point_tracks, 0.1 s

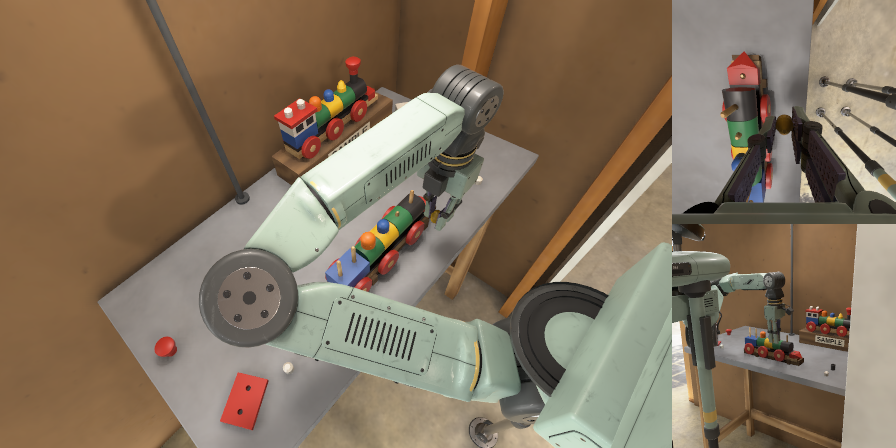R 190 -21 663, 9 57 81, 73 52 -45, 20. Base. Camera 667, -9 -59 -81
0: (447.7, 166.5, 0.565)
1: (427.7, 206.4, 0.672)
2: (445.9, 217.2, 0.654)
base: (0.000, 0.000, 0.000)

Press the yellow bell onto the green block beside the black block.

0: (423.1, 156.6, 0.565)
1: (408.9, 199.8, 0.668)
2: (422.3, 207.9, 0.655)
